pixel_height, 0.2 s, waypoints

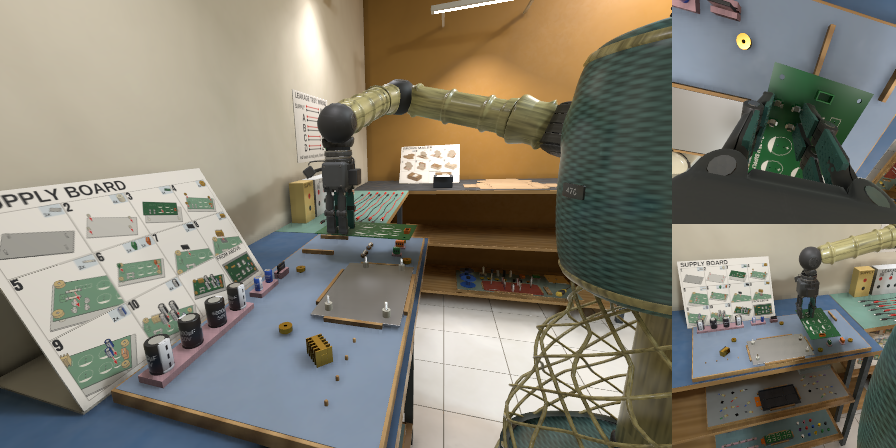R 3 182 738, -1 100 1, 37 0 93, 37. Base. Camera 300, -1 24 97, 100 5 0

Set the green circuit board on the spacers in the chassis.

R347227119499452500496 B500500500
